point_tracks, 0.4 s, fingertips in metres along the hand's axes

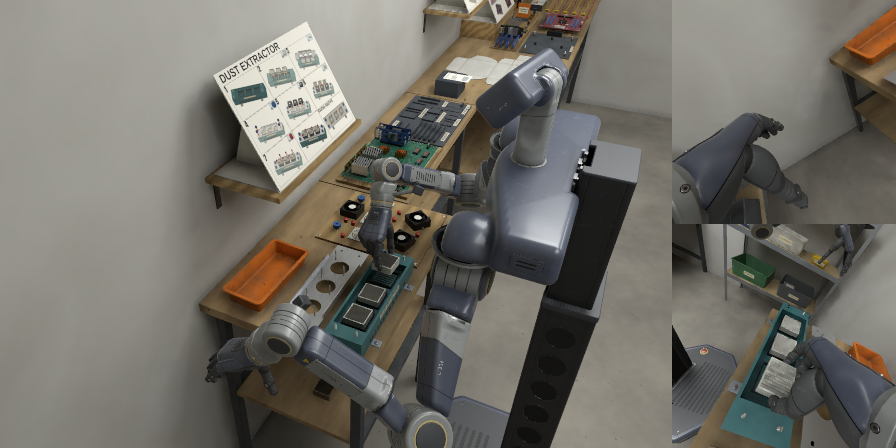R 132 94 1525, 21 85 48, -50 51 -70, 32, tips 15 16 124, 15 82 125, 7 45 63, -10 43 56, -22 42 51. L -175 305 1121, 1 80 60, 90 26 -36, 96, tips 15 12 123, 21 -106 124, 4 -106 125, -13 -107 122, -28 -104 102. Base. Camera 1064, -1 -80 -59
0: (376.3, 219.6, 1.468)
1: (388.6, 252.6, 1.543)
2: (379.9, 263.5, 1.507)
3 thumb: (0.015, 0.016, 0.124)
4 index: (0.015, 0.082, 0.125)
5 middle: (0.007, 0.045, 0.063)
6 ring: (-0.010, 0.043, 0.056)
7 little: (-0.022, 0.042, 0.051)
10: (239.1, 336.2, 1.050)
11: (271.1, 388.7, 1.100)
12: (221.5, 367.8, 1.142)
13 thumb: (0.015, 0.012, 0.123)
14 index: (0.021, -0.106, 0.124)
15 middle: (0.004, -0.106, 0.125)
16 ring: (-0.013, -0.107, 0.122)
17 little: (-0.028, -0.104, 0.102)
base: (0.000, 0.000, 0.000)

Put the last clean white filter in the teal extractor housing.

0: (375.5, 228.5, 1.467)
1: (386.6, 262.2, 1.539)
2: (381.1, 270.4, 1.512)
3 thumb: (0.017, 0.029, 0.123)
4 index: (0.016, 0.069, 0.124)
6 ring: (-0.010, 0.042, 0.056)
10: (239.0, 336.2, 1.050)
11: (271.0, 388.8, 1.100)
12: (221.4, 367.8, 1.142)
